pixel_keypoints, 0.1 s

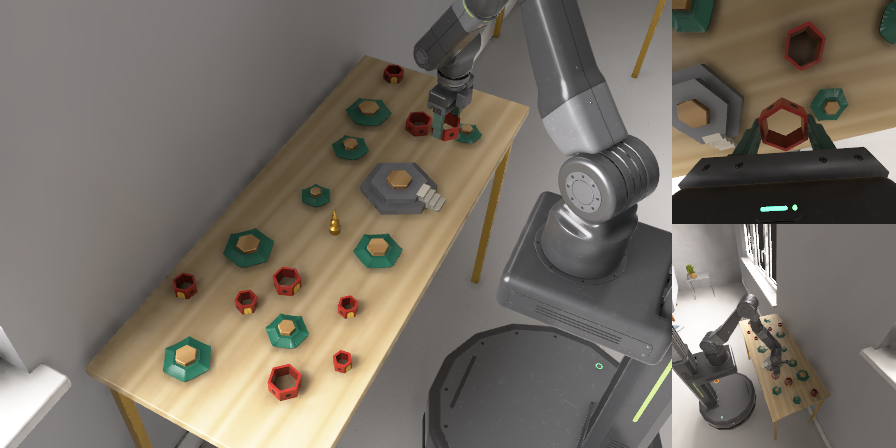R 250 -223 1641, 1 67 74, 64 -58 51, 59. Base. Camera 1852, 0 -67 -74

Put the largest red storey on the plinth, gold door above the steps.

R604300488586372493611356484
